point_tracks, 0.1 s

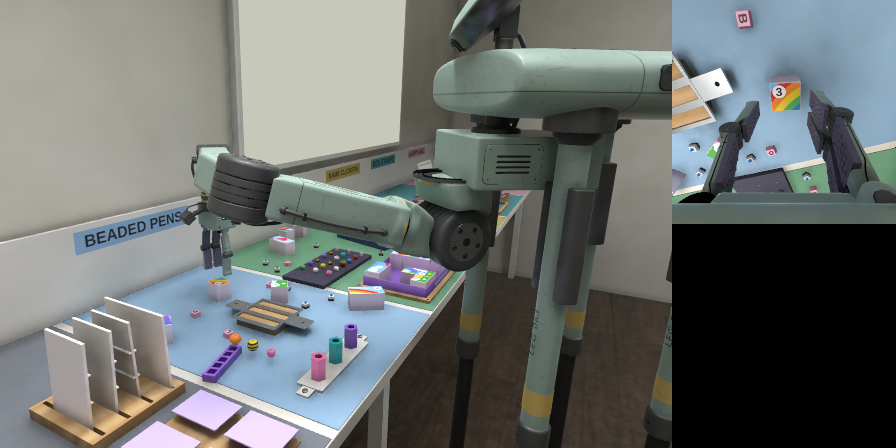R -274 95 1075, -1 96 26, -68 -20 70, 54. Base. Camera 460, 1 -97 -26
0: (215.7, 213.7, 1.043)
1: (226.9, 267.3, 1.049)
2: (211.0, 259.1, 1.101)
base: (0.000, 0.000, 0.000)

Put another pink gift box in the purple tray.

0: (215.0, 214.1, 1.043)
1: (226.2, 267.8, 1.048)
2: (210.1, 259.6, 1.100)
